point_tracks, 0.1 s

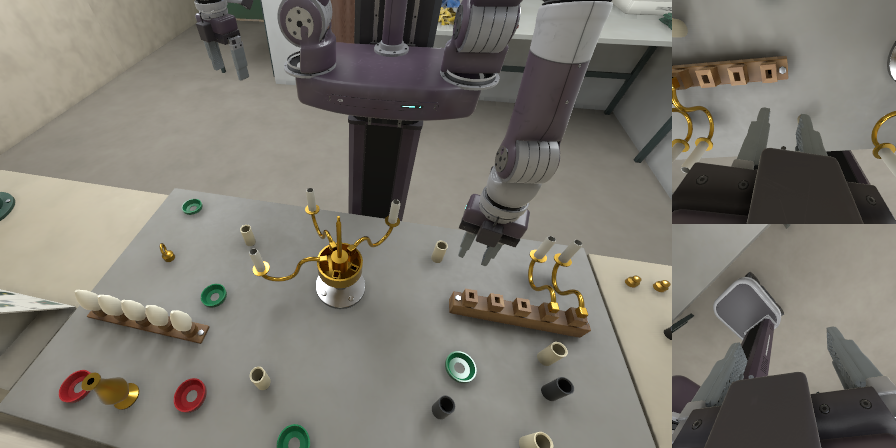R -277 -407 809, 4 65 76, -77 -46 43, 94. L 272 57 603, 2 66 75, -88 -34 32, 33. Base. Camera 670, -3 -65 -76
0: (213.8, 14.7, 0.718)
1: (243.2, 73.4, 0.784)
2: (216.0, 62.7, 0.834)
10: (497.4, 209.4, 0.513)
11: (460.5, 247.0, 0.612)
12: (488.3, 257.0, 0.595)
base: (0.000, 0.000, 0.000)

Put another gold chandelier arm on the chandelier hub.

0: (213.8, 14.7, 0.717)
1: (243.2, 73.4, 0.784)
2: (216.0, 62.6, 0.833)
10: (539.4, 218.9, 0.504)
11: (495.6, 256.8, 0.601)
12: (525.2, 264.7, 0.588)
